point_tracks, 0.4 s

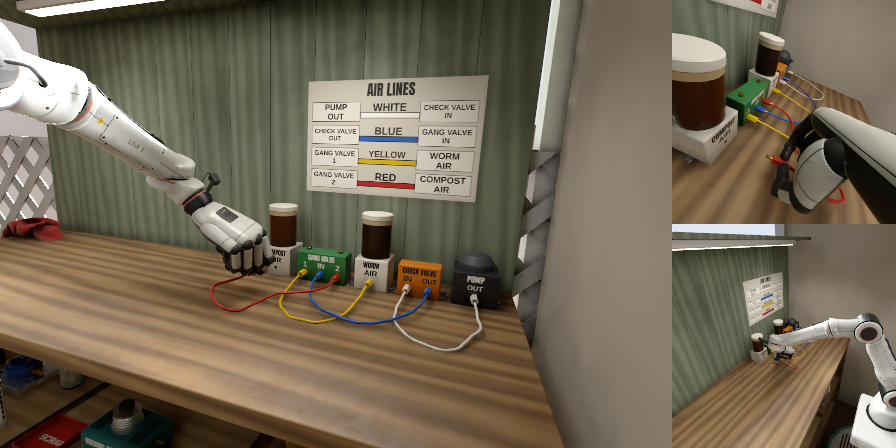R -205 122 850, 6 90 43, 94 9 -32, 0, tips 25 51 155, 27 78 158, 10 64 90, -14 61 80, -31 59 73. Base. Camera 329, 4 -98 -19
0: (240.2, 229.3, 0.798)
1: (245.5, 273.5, 0.853)
2: (252.7, 274.7, 0.847)
3: (0.025, 0.051, 0.155)
4: (0.027, 0.078, 0.158)
5: (0.010, 0.064, 0.090)
6: (-0.014, 0.061, 0.080)
7: (-0.031, 0.059, 0.073)
base: (0.000, 0.000, 0.000)

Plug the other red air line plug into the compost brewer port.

0: (241.5, 229.3, 0.800)
1: (246.8, 273.3, 0.856)
2: (254.1, 274.4, 0.850)
3: (0.027, 0.070, 0.145)
4: (0.030, 0.060, 0.146)
5: (0.010, 0.065, 0.088)
6: (-0.015, 0.062, 0.078)
7: (-0.031, 0.059, 0.072)
